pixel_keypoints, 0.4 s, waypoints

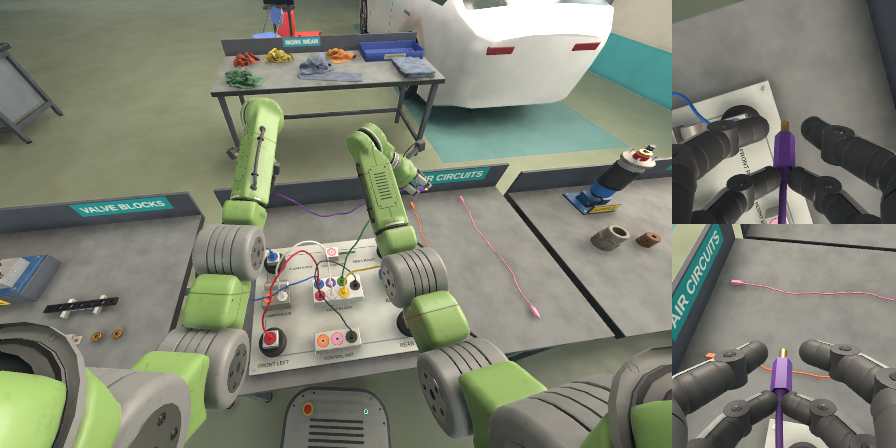R 248 -120 729, 70 24 67, 31 74 -60, 19, tips 19 -17 147, 18 18 147, -18 5 144, -18 -12 147. L -225 -91 739, -24 58 78, 19 -76 62, 19, tips 18 18 147, 18 -17 146, -18 -9 146, -18 10 146. Base. Camera 821, 0 -63 -78

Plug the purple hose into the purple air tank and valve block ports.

R559415503m500484492r500515494 L425408503427448499423458507t500500499i500500500m501511496r498490495 B473493485
